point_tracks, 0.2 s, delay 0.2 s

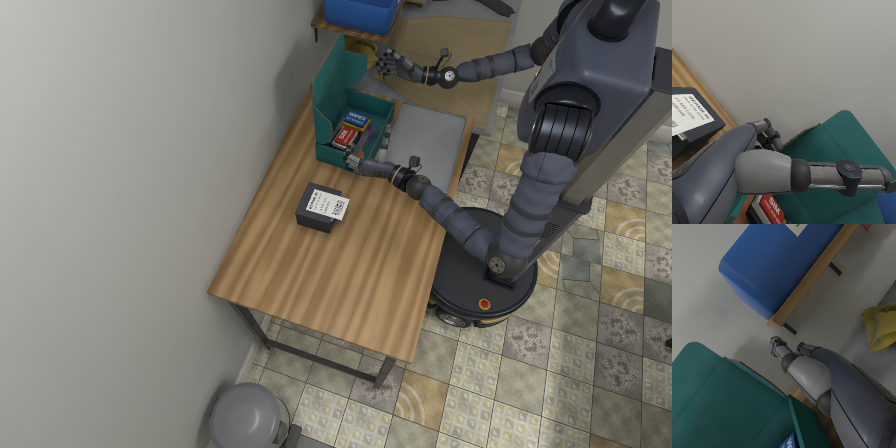R 157 -502 1455, -89 41 -20, -46 -78 42, 0, tips 67 90 83, 23 80 105, 5 84 111, -13 79 105, -32 69 91. L 78 -247 1293, -30 -85 44, 95 -27 13, 81, tips 103 13 79, 23 -81 105, 5 -84 111, -13 -79 106, -33 -68 91. Base. Camera 1217, -1 -46 -89
0: (412.5, 61.2, 1.480)
1: (383.4, 75.1, 1.451)
2: (380.4, 71.3, 1.460)
3: (0.067, 0.090, 0.083)
4: (0.023, 0.080, 0.105)
5: (0.005, 0.084, 0.111)
6: (-0.013, 0.079, 0.105)
7: (-0.032, 0.069, 0.091)
10: (374.8, 172.2, 1.240)
11: (377.1, 136.0, 1.300)
12: (345.1, 144.4, 1.287)
13: (0.103, 0.013, 0.079)
14: (0.023, -0.081, 0.105)
15: (0.005, -0.084, 0.111)
16: (-0.013, -0.079, 0.106)
17: (-0.033, -0.068, 0.091)
base: (0.000, 0.000, 0.000)

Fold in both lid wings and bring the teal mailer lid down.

0: (412.5, 61.2, 1.480)
1: (384.5, 76.5, 1.448)
2: (379.3, 70.0, 1.463)
3: (0.096, 0.048, 0.091)
4: (0.023, 0.080, 0.104)
7: (-0.032, 0.069, 0.092)
10: (374.9, 172.2, 1.241)
11: (377.7, 135.8, 1.300)
12: (344.6, 144.4, 1.287)
13: (0.103, 0.019, 0.076)
14: (0.023, -0.080, 0.105)
16: (-0.013, -0.079, 0.107)
17: (-0.032, -0.068, 0.092)
